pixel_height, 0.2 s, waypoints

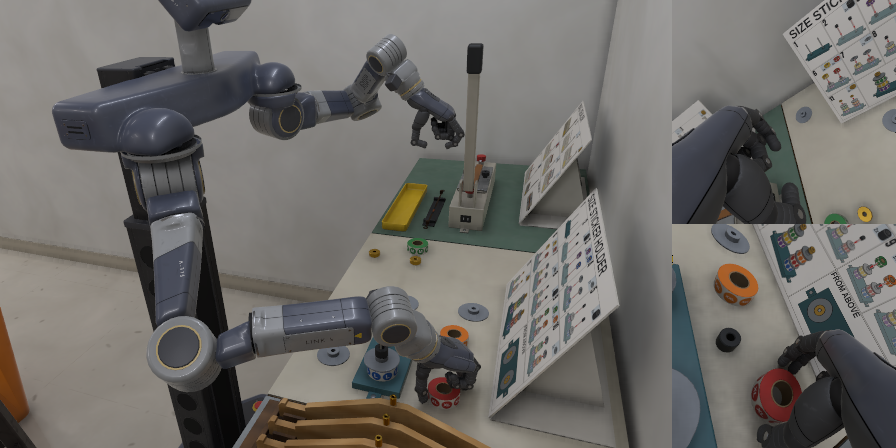R 154 676 685, 0 100 0, 91 0 41, 66, tips 15 6 124, 24 88 126, 7 87 125, -10 40 66, -22 39 59. L 207 387 1130, 0 100 0, -97 0 23, 23, tips 17 -20 107, 16 -74 108, 6 -44 74, -10 -40 66, -22 -39 60. Base. Camera 697, -2 45 89, 100 5 0

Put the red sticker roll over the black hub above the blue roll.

R442388020500500500492t500504500i500496500m500495500r500500500l501500500 L435148310500500500501t500500500i500500500m500500500r500500500l500500500 B500500500
